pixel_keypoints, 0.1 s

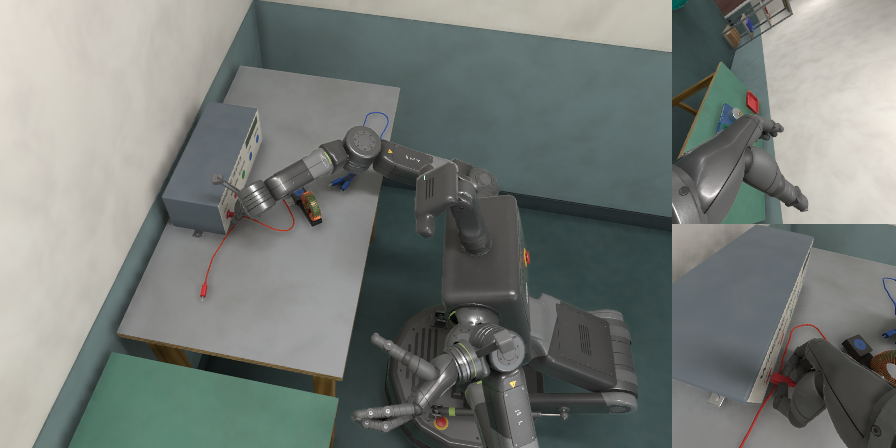R -265 -18 1477, -48 58 66, 24 -64 74, 2, tips 18 34 107, 19 57 109, 6 45 63, -10 43 56, -22 42 51. L 53 235 851, -96 -27 -2, 24 -88 41, 96, tips 15 12 123, 21 -106 124, 4 -106 125, -13 -107 122, -28 -104 102. Base. Camera 2056, 1 -58 -82

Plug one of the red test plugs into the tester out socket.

R415446500397490502399486498t502520487i504480485m500499501r500499500l501500500 L608757500541672500525784500 B500500500
